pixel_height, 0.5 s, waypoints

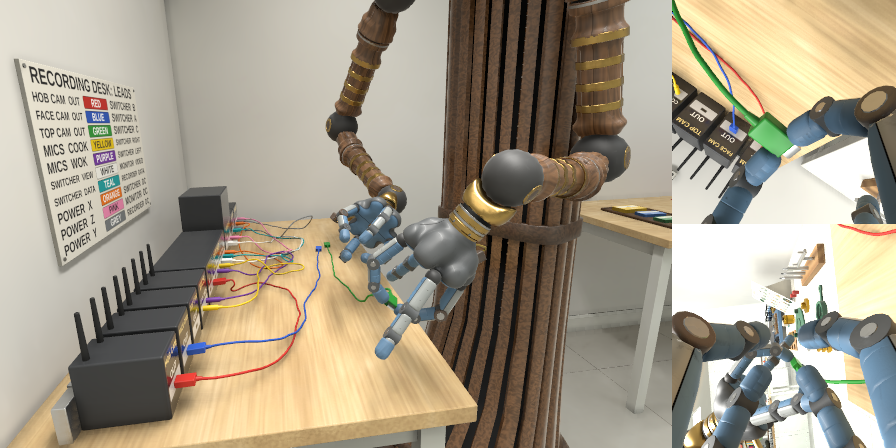R 36 257 803, -39 16 -91, 70 69 -18, 38, tips 0 -29 179, 29 0 179, 0 29 179, -29 0 179. L 80 307 618, -61 78 16, 77 62 -11, 16, tips 0 17 162, 124 0 174, -1 -18 162, -123 0 175. Base. Camera 436, -1 25 97, 100 3 0

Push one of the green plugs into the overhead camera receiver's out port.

R355245179500500500499i500500500m500500500r500500500 L360283157524537550485t500495496i505500496m500509494r494500496 B500500500
